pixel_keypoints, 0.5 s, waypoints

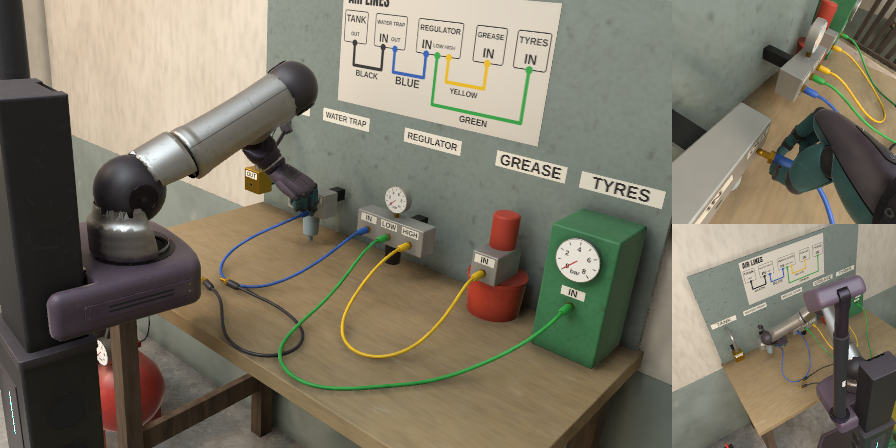R -71 -33 1641, 15 76 63, 83 25 -49, 5, tips 17 32 124, 16 58 125, 7 45 63, -10 43 56, -22 42 51. Base. Camera 684, 6 -93 -36

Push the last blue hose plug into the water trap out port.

R465419504471476503476478505t500511497i502488496m500500500r500500500l501499501 B500500500
